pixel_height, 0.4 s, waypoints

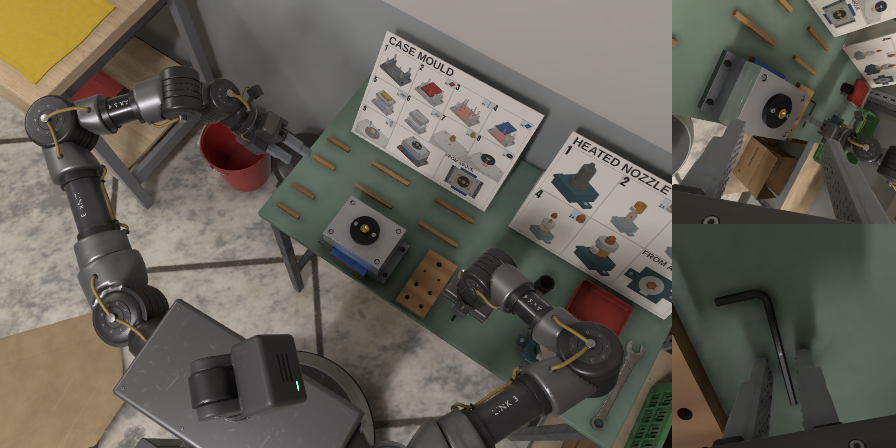R 272 1334 304, 0 100 0, 79 0 -61, 20. L -112 1070 582, 68 71 -19, 68 -71 -19, 60. Base. Camera 1347, -2 93 37, 100 2 0

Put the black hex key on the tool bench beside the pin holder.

R464303056502500498500 L294154277 B500500500
